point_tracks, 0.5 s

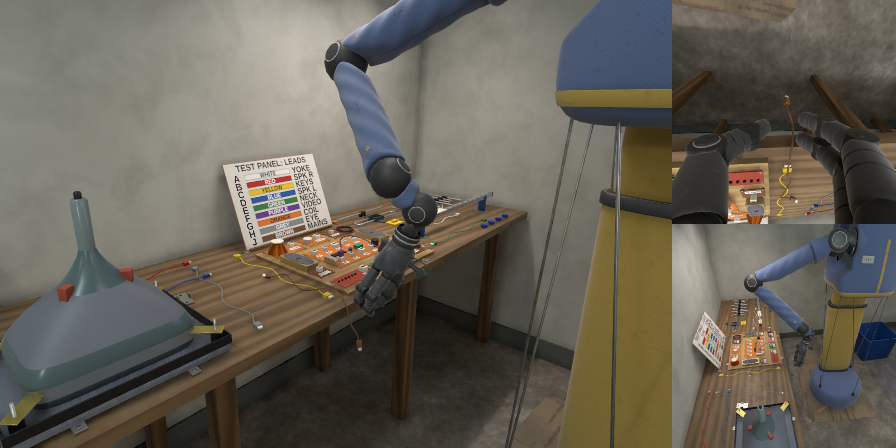R 95 192 1030, -33 84 42, -67 10 -73, 35, tips 0 -29 177, 15 28 178, -15 28 178. Base. Camera 1232, 0 -96 -29
0: (392.9, 261.9, 0.980)
1: (380.4, 298.8, 1.050)
2: (366.8, 304.1, 1.010)
3: (0.000, -0.029, 0.177)
4: (0.015, 0.028, 0.178)
5: (-0.015, 0.028, 0.178)
base: (0.000, 0.000, 0.000)

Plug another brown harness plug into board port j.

0: (381.7, 285.5, 1.010)
1: (373.4, 322.7, 1.074)
2: (356.8, 325.8, 1.041)
3: (0.000, -0.030, 0.177)
4: (0.015, 0.028, 0.179)
